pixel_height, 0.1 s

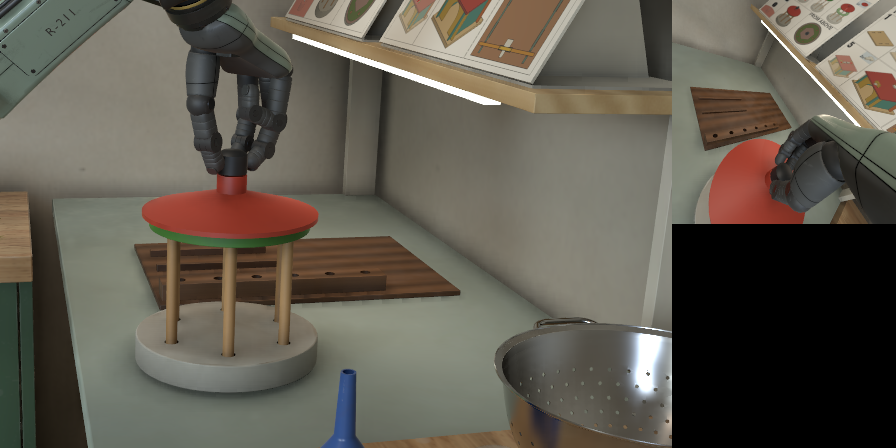R -101 205 1056, -1 100 0, 63 1 78, 24, tips 20 36 148, 31 77 149, 9 80 149, -13 50 71. Base. Camera 436, 1 25 97, 100 -5 0

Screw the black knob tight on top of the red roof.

R230153232500543499485t500514496i499496499m500495498r500501497 B500500500
